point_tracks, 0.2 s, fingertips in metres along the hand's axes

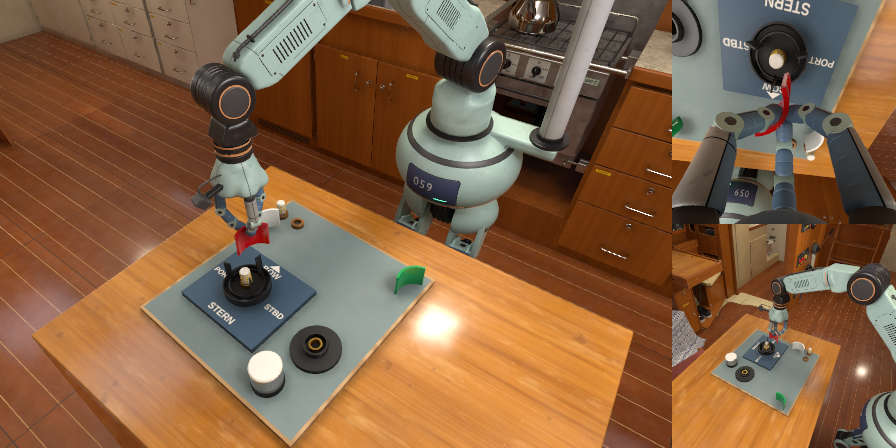R -160 3 817, 2 77 64, -51 -54 67, 3, tips 0 -10 147, 8 5 145, -8 5 145. Base. Camera 713, 0 -73 -68
0: (236.6, 169.0, 0.740)
1: (249.5, 228.4, 0.809)
2: (244.6, 221.5, 0.825)
3 thumb: (0.000, -0.010, 0.147)
4 index: (0.008, 0.005, 0.145)
5 middle: (-0.008, 0.005, 0.145)
base: (0.000, 0.000, 0.000)

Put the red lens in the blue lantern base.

0: (228.0, 176.5, 0.755)
1: (239.5, 234.3, 0.824)
2: (238.0, 227.6, 0.839)
3 thumb: (0.000, 0.000, 0.141)
4 index: (0.005, -0.003, 0.141)
5 middle: (-0.006, -0.002, 0.143)
